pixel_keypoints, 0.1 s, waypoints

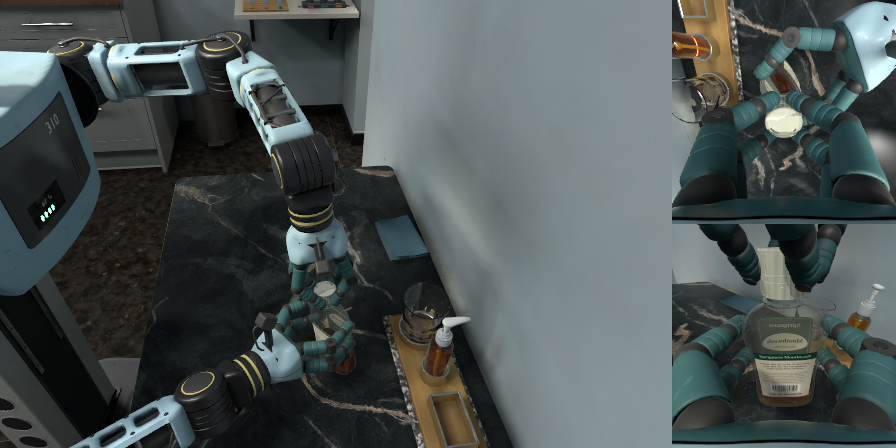R -11 160 730, 74 -37 56, 67 37 -65, 65, tips 19 -39 131, 19 42 131, -19 42 131, -19 -40 131. L -16 104 692, 12 81 57, -98 18 -6, 4, tips 20 9 130, 19 -11 130, -19 -12 130, -19 12 130. Base. Camera 717, 3 -76 -65

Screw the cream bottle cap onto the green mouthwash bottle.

R437715485476635491509663510t499521497i501464491m501464491r501533492 L477507503483599508494602495t499483492i500527484m500528484r500471484 B500500500
